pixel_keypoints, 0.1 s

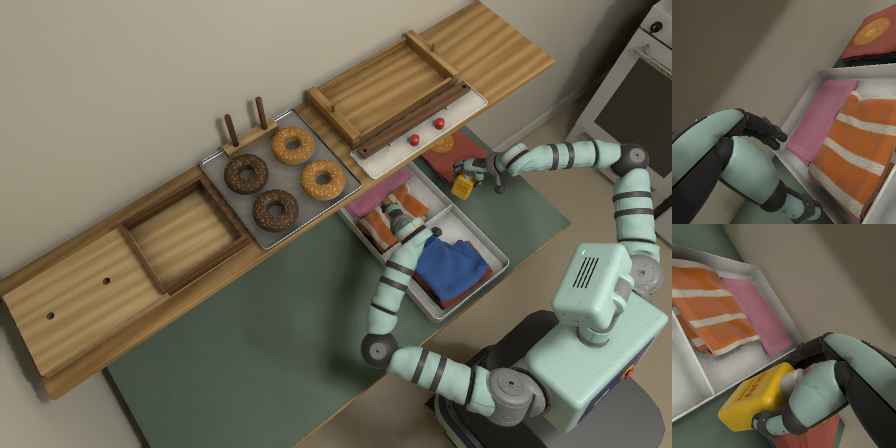R 392 -133 1537, -3 44 90, -84 -49 21, 50, tips 13 8 105, 17 71 106, 3 71 105. L 159 -5 1440, -5 33 94, 34 89 -30, 70, tips 13 2 104, 18 -81 106, 4 -80 106. Base. Camera 1473, -1 -45 -89

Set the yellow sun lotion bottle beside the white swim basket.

R628396504625436504610421503t500516498i501492499m500492499 L562473500562519499548473501t500499500i500500500m500500500
